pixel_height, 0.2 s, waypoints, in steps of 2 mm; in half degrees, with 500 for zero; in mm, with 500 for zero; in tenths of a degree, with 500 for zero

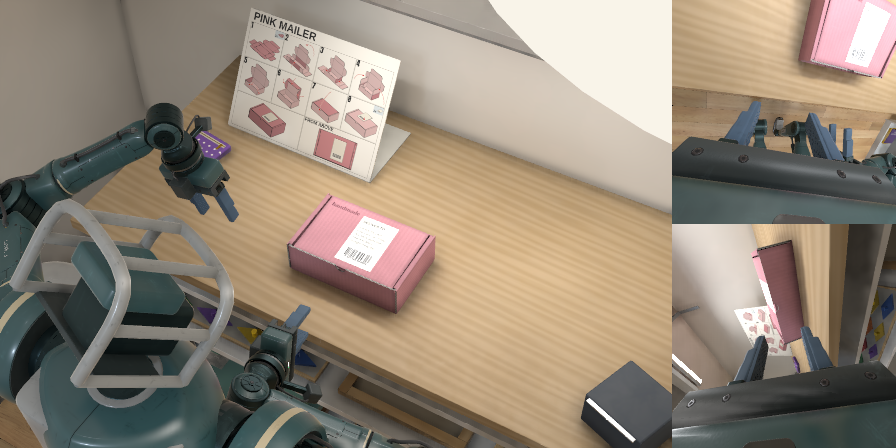R -129 1489 1127, 38 27 89, -14 96 -24, 45. L -276 1381 1303, 29 96 -2, 81 -26 -53, 60. Base. Camera 2340, -3 74 67, 100 5 0

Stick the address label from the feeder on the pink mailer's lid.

done
